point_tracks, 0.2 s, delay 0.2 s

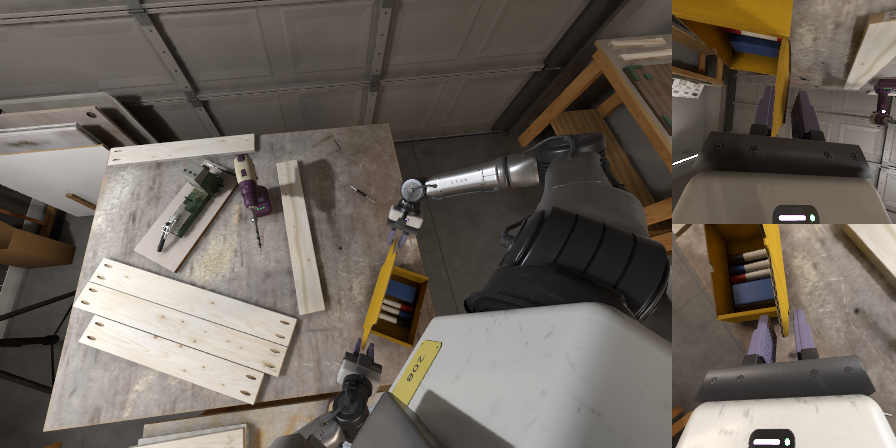R 186 53 816, -26 88 41, -94 -33 11, 24. L 75 336 704, 23 -38 89, -94 -32 10, 24. Base. Head -52 69. Camera 1818, 0 -36 -93
0: (408.8, 205.3, 0.767)
1: (401.3, 242.4, 0.813)
2: (387.6, 237.7, 0.818)
10: (355.6, 390.1, 0.597)
11: (355.0, 344.6, 0.706)
12: (370.5, 350.6, 0.702)
base: (0.000, 0.000, 0.000)
head: (-0.908, 1.199)

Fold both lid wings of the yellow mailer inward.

0: (406.3, 211.2, 0.774)
1: (398.9, 247.7, 0.821)
2: (385.4, 243.0, 0.826)
10: (357.0, 381.9, 0.615)
11: (356.2, 338.7, 0.725)
12: (371.2, 344.6, 0.720)
